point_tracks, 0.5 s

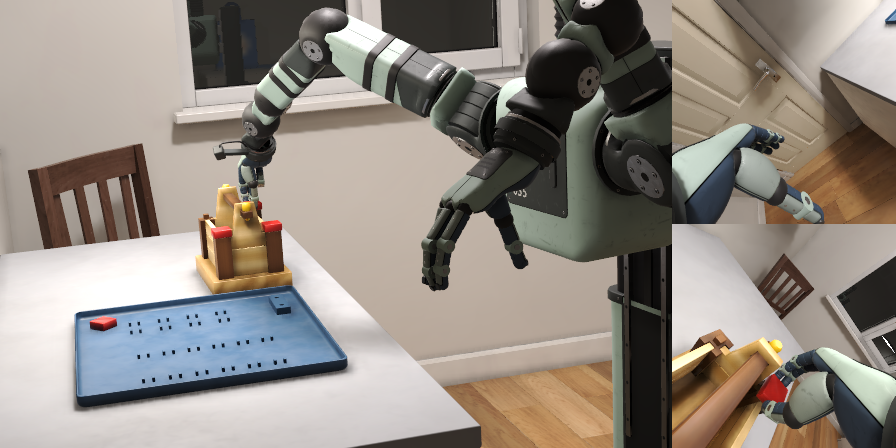R -164 -44 2181, 7 96 27, -28 -24 93, 27, tips 12 19 104, 20 58 105, 6 58 105, -9 35 48. L 135 42 1082, 7 97 22, 91 -15 39, 81, tips 13 10 103, 18 -89 104, 3 -89 105, -11 -90 102. Base. Camera 554, -7 -97 -22
0: (245.3, 139.7, 2.149)
1: (253.2, 202.9, 2.159)
2: (248.2, 197.6, 2.203)
3: (0.012, 0.019, 0.104)
4: (0.020, 0.058, 0.105)
5: (0.006, 0.058, 0.105)
6: (-0.009, 0.035, 0.048)
10: (470.1, 143.8, 1.056)
11: (519.2, 258.1, 1.102)
12: (429.6, 275.4, 1.063)
13: (0.013, 0.010, 0.103)
14: (0.018, -0.089, 0.104)
15: (0.003, -0.089, 0.105)
16: (-0.011, -0.090, 0.102)
base: (0.000, 0.000, 0.000)

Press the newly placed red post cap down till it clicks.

0: (245.8, 144.1, 2.151)
1: (252.9, 206.3, 2.168)
2: (249.5, 202.6, 2.198)
3: (0.015, 0.038, 0.099)
4: (0.019, 0.049, 0.103)
5: (0.005, 0.049, 0.102)
6: (-0.009, 0.036, 0.047)
10: (470.1, 143.9, 1.056)
11: (519.2, 258.1, 1.102)
12: (429.6, 275.5, 1.063)
